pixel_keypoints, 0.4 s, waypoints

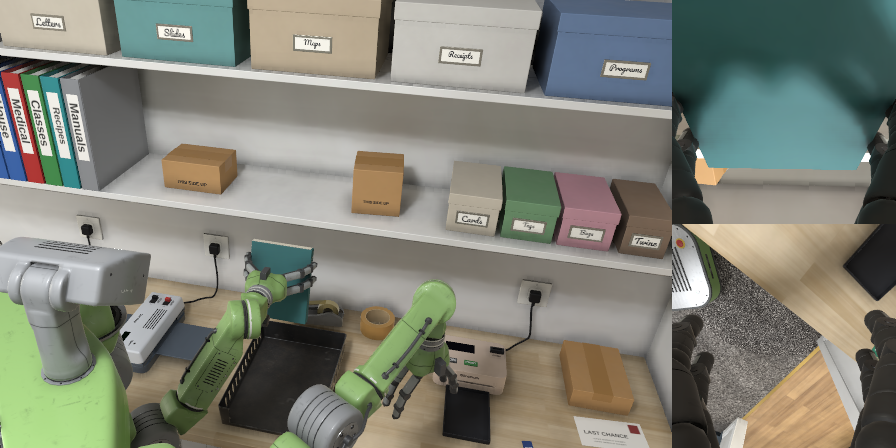R 180 362 1215, -3 86 52, 88 -23 42, 126, tips 18 -74 147, 18 74 147, -18 74 147, -18 -74 147. L -133 104 1388, 21 -36 91, -97 -14 18, 126, tips 19 81 142, 18 -81 142, -18 -81 142, -18 81 142. Camera 1151, 3 -87 -49

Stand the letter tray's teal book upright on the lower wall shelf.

R589690500555770500611735500 L425576482413521472472533472t500474508i500538509m500537509r500460509
